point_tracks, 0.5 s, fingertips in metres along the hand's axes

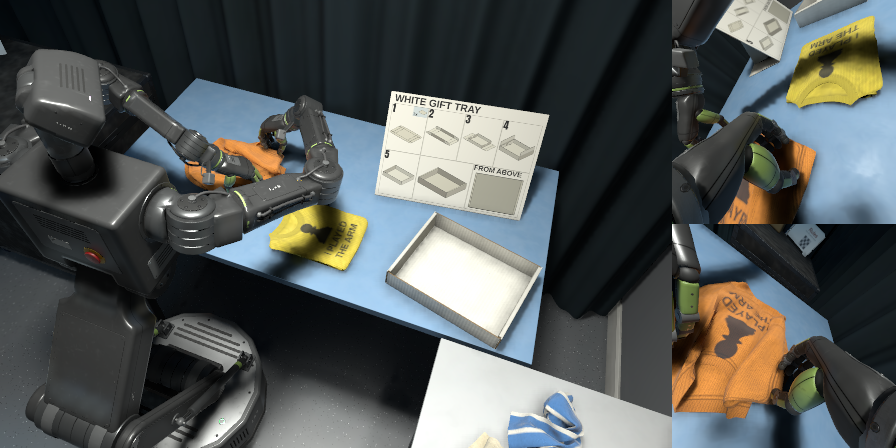R -192 -233 1522, -10 59 80, -85 -47 24, 30, tips 15 25 124, 21 70 125, 4 69 125, -13 70 122, -27 72 109. L -260 -88 1407, -2 63 78, -95 24 -22, 40, tips 15 -19 124, 21 -74 126, 4 -75 125, -12 -75 122, -27 -77 110. Base. Camera 1892, 1 -63 -78
0: (272.2, 117.2, 1.426)
1: (278.9, 150.6, 1.516)
2: (265.6, 143.5, 1.528)
3 thumb: (0.015, 0.025, 0.124)
4 index: (0.021, 0.070, 0.125)
5 middle: (0.004, 0.069, 0.125)
6 ring: (-0.013, 0.070, 0.122)
7 little: (-0.027, 0.072, 0.109)
10: (237.7, 161.3, 1.314)
11: (232.8, 194.4, 1.401)
12: (253.8, 189.5, 1.414)
13 thumb: (0.015, -0.019, 0.124)
14 index: (0.021, -0.074, 0.126)
15 middle: (0.004, -0.075, 0.125)
16 ring: (-0.012, -0.075, 0.122)
17 little: (-0.027, -0.077, 0.110)
base: (0.000, 0.000, 0.000)

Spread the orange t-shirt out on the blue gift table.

0: (273.5, 123.5, 1.440)
1: (279.9, 156.0, 1.530)
2: (266.6, 148.9, 1.542)
3 thumb: (0.015, 0.024, 0.124)
5 middle: (0.004, 0.070, 0.125)
7 little: (-0.027, 0.073, 0.109)
10: (239.8, 167.4, 1.329)
11: (235.2, 199.8, 1.416)
12: (255.9, 194.7, 1.429)
13 thumb: (0.015, -0.018, 0.124)
15 middle: (0.004, -0.075, 0.126)
16 ring: (-0.013, -0.075, 0.122)
